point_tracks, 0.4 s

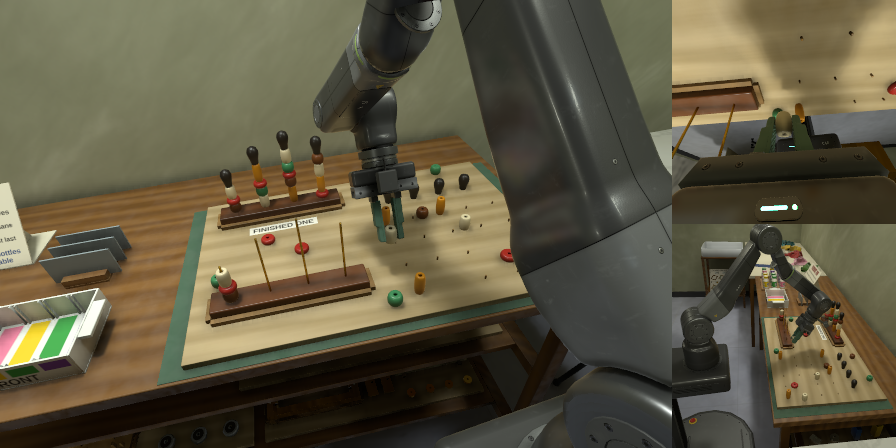R 98 17 658, 17 98 14, 98 -19 9, 22. Base. Camera 533, -9 -78 -61
0: (379.1, 166.1, 0.642)
1: (378.2, 234.5, 0.657)
2: (400.7, 230.1, 0.660)
base: (0.000, 0.000, 0.000)

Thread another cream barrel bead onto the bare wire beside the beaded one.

0: (326.8, 154.1, 0.621)
1: (327.8, 224.8, 0.636)
2: (349.1, 220.9, 0.639)
